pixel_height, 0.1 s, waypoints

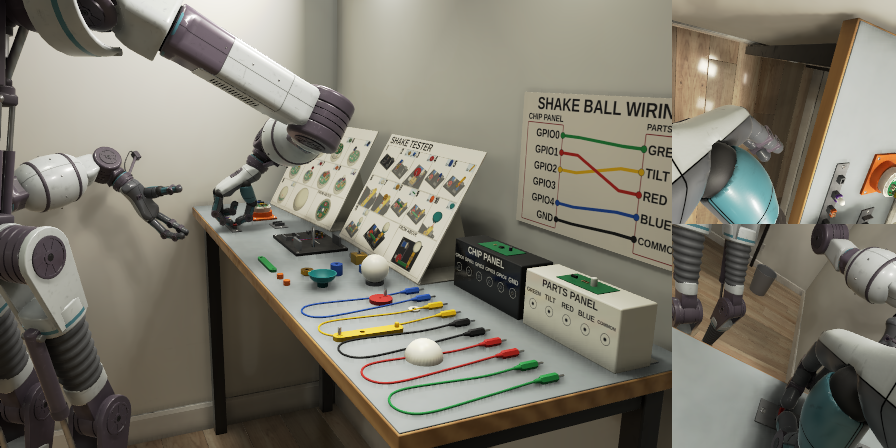R -281 412 1703, 0 100 0, -97 0 -26, 0, tips 24 45 133, 27 69 136, 9 54 89. L -451 392 1791, 94 10 -33, 2 -97 -26, 119, tips 22 14 152, 30 -130 154, 6 -130 154. Base. Camera 424, 0 23 97, 100 0 0

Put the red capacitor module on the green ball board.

R232224014500500501501t501504498i501496498m500500496 L178210033500501500500 B499500500
